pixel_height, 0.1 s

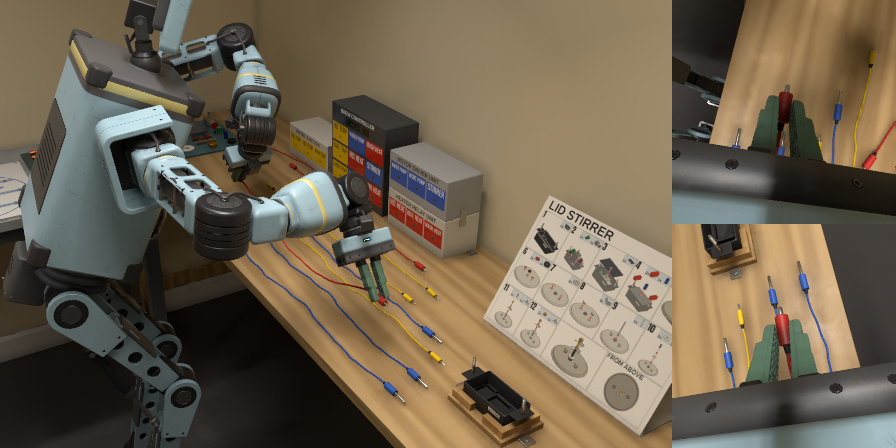R 87 823 1271, 31 79 -53, -87 1 -49, 12. L -247 824 1830, -32 80 51, 85 0 53, 12. Base. Camera 970, 0 47 88, 100 0 0

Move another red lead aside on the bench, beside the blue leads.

R378293147500500500488 L238175146500500500488
